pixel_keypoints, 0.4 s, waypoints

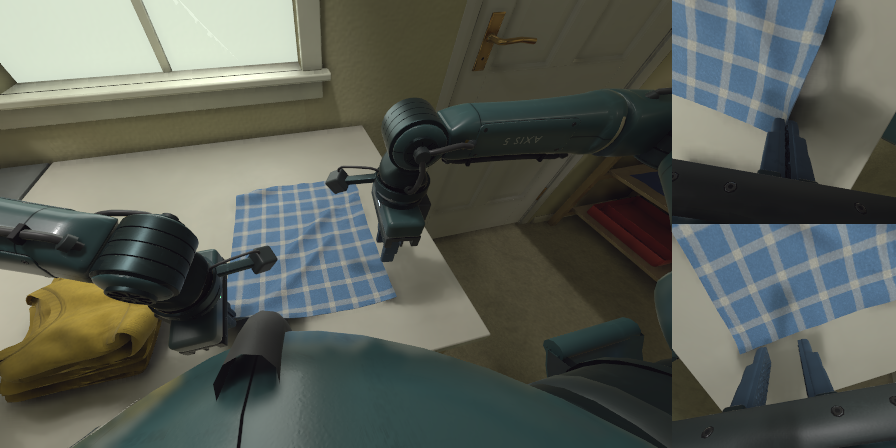R 84 38 443, 0 65 76, -7 -76 65, 30. L -166 145 394, -3 56 83, 23 81 -53, 2. Base. Head -14 49. Camera 1228, 0 -66 -75

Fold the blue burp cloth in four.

R563489461555581466544544467 L358601500391649503391631497 B500500500 E499500
